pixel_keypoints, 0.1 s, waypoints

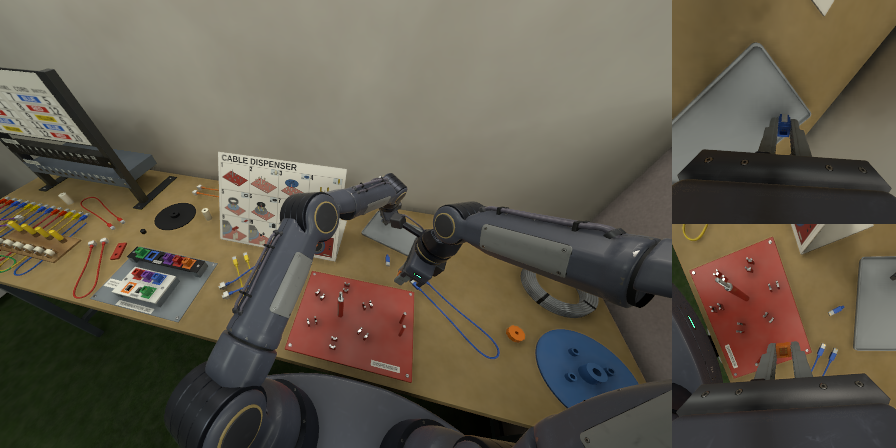R 159 123 601, -24 56 79, 47 -64 60, 20. L 177 -26 916, 9 33 94, -25 -90 34, 16. Base. Camera 691, 0 -68 -73

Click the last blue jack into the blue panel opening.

R611539500580580510582570490 L552461464547479465549486471 B500499500
